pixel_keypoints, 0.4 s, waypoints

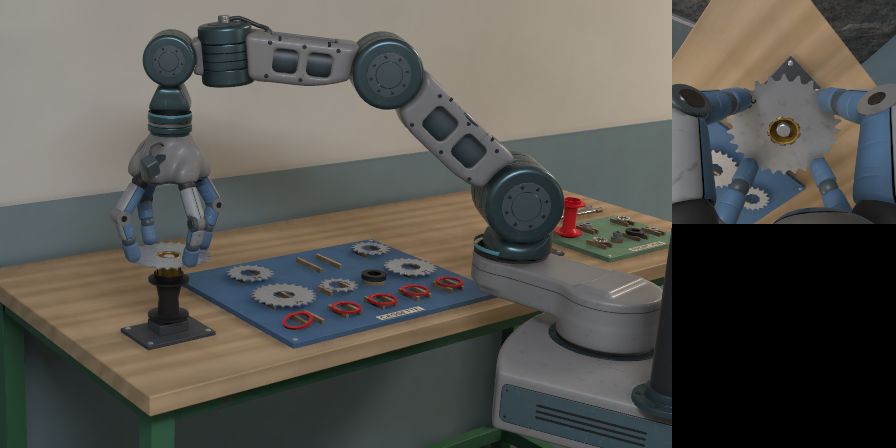R -234 28 1568, -5 96 28, -62 -25 75, 90, tips 0 -55 158, 55 0 157, 0 54 157, -53 0 158. Base. Camera 605, 5 -96 -28

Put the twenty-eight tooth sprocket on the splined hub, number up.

R334413502351551505317524498t500509499i487500498m500488498r512500498 B500500500
